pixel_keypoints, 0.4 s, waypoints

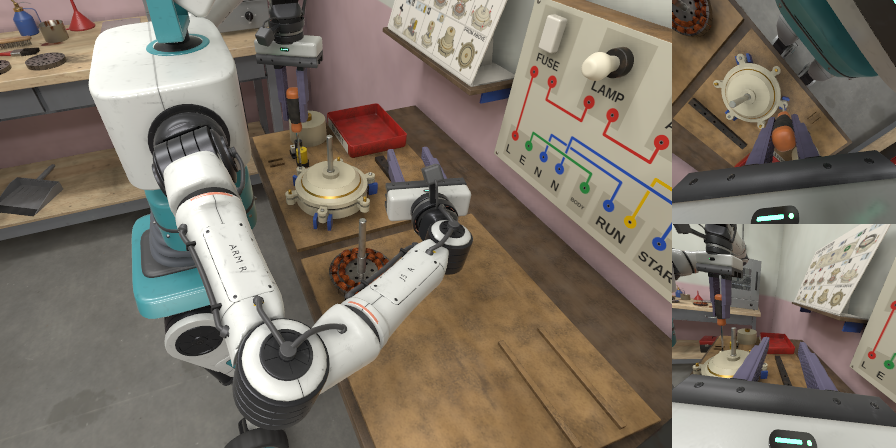R 138 -128 793, -7 -62 78, 100 -7 3, 55. L -91 -245 938, 3 74 67, -97 -15 20, 29. Base. Camera 649, -2 -74 -67

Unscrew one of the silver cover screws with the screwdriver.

R586451500 L454258502456339493463335512 B500500500
